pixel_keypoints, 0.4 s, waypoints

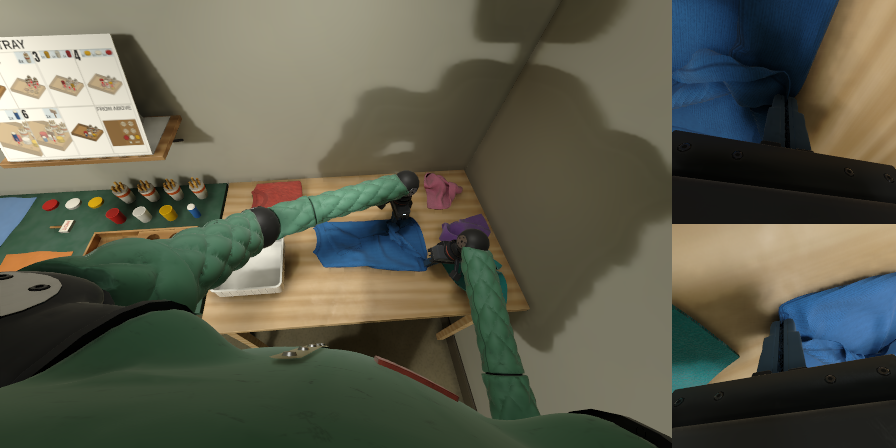R 338 144 954, -34 41 84, -94 -12 -32, 2. L 235 -21 1048, 0 55 83, -16 -82 55, 2. Base. Camera 1678, 0 -55 -84

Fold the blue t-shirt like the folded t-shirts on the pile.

R615541492593556492590556496 L565456486559484485560487491 B500500500
